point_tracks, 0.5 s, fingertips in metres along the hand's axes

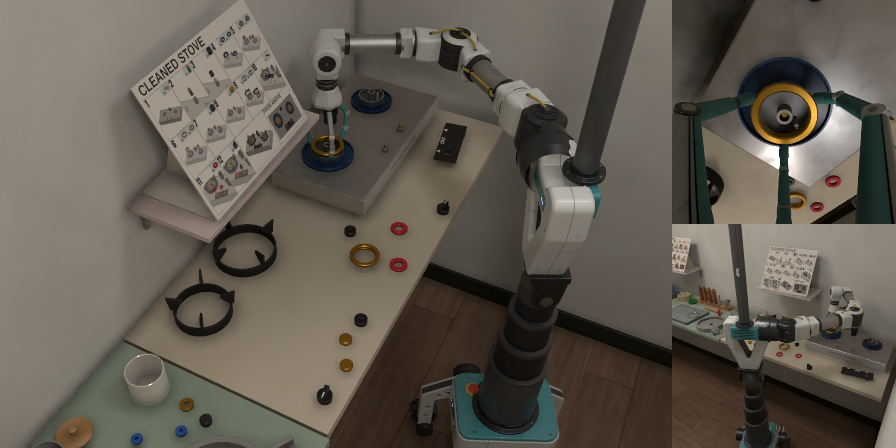R -26 -232 2113, 0 71 70, 94 23 -23, 89, tips 0 -50 199, 44 26 199, -46 26 200. Base. Camera 1434, 0 -71 -70
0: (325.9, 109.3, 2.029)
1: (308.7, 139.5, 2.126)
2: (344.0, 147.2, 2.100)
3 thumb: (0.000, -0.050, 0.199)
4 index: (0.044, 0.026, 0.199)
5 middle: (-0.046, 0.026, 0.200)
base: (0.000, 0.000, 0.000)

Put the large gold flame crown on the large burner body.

0: (326.0, 110.4, 2.031)
1: (307.5, 140.2, 2.129)
2: (345.4, 148.4, 2.101)
3 thumb: (0.000, -0.054, 0.199)
4 index: (0.048, 0.028, 0.200)
5 middle: (-0.049, 0.028, 0.200)
